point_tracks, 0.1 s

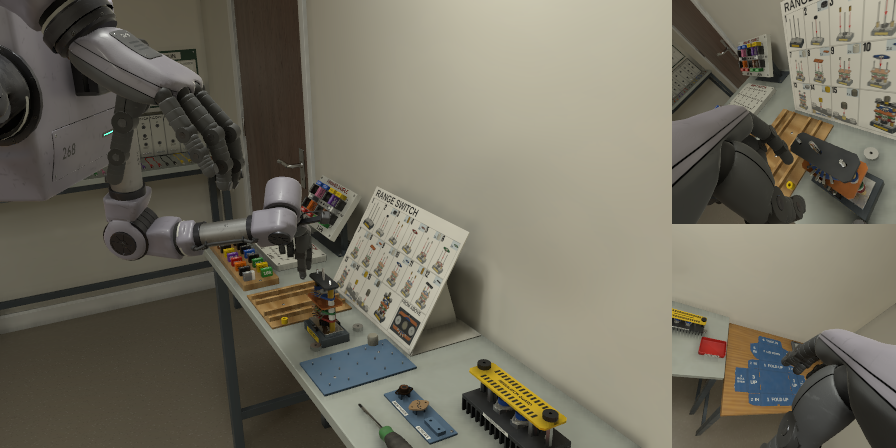R -156 -50 617, 4 94 33, 99 0 -12, 96, tips 15 -12 123, 26 105 124, 5 106 125, -16 106 122, -40 102 103. L -72 99 1442, 7 94 32, -5 33 -94, 21, tips 15 -22 124, 23 -71 126, 5 -44 74, -11 -40 66, -27 -38 60. Base. Camera 752, -4 -94 -33
0: (155.0, 41.4, 0.577)
1: (114.2, 171.7, 0.624)
2: (230.8, 170.4, 0.610)
3: (0.015, -0.012, 0.123)
4: (0.026, 0.105, 0.124)
5: (0.005, 0.106, 0.125)
6: (-0.016, 0.106, 0.122)
7: (-0.040, 0.102, 0.103)
10: (298.0, 216.6, 1.403)
11: (302.0, 270.9, 1.423)
12: (303.7, 263.8, 1.461)
13: (0.015, -0.022, 0.124)
14: (0.023, -0.071, 0.126)
15: (0.005, -0.044, 0.074)
16: (-0.011, -0.040, 0.066)
17: (-0.027, -0.038, 0.060)
base: (0.000, 0.000, 0.000)

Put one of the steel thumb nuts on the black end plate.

0: (154.9, 41.6, 0.577)
1: (114.1, 171.9, 0.624)
2: (230.7, 170.6, 0.610)
10: (295.9, 232.1, 1.399)
11: (301.1, 286.2, 1.420)
12: (299.9, 278.7, 1.458)
13: (0.015, -0.021, 0.124)
14: (0.023, -0.072, 0.126)
